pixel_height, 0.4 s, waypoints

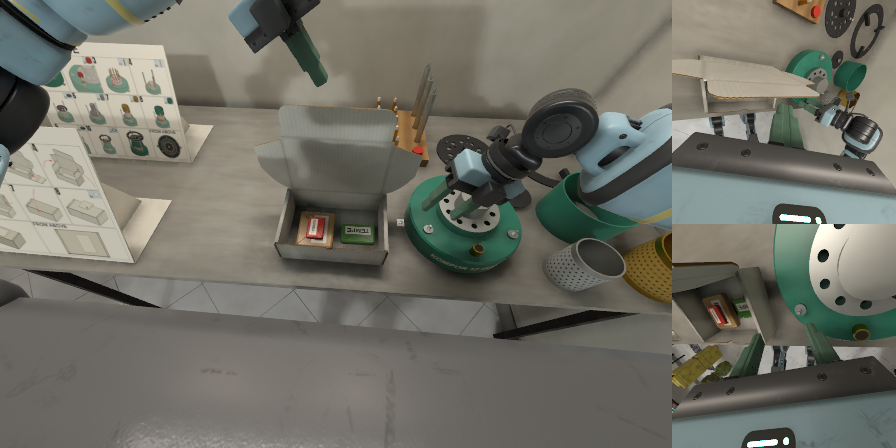R 211 383 277, -35 94 3, 93 35 -8, 59. L -27 188 392, 51 86 -4, 86 -51 -7, 0. Base. Head 5 58. Camera 535, 0 85 53, 100 0 0

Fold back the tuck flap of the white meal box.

R441207151500500500500 L317074346500500500501 B499500499
